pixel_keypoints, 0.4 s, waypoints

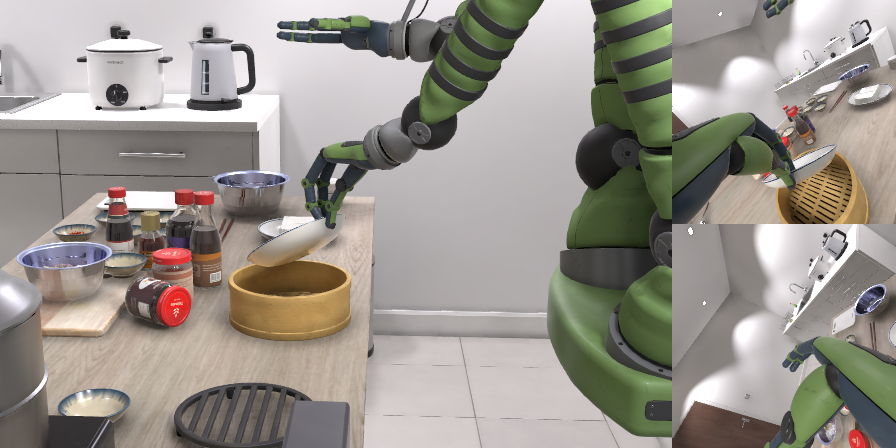R -59 -324 1584, -92 1 -40, -39 -10 91, 118, tips 15 -28 141, 23 110 144, 6 110 144. L -10 -10 1492, -30 84 46, 74 51 -44, 0, tips 15 -36 146, 23 -50 143, 6 -53 144. Camera 561, 0 -97 -26

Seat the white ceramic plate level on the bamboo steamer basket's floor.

R529212500479199500449210500 L514430502494533503487525501t506474496i497514492m499512493
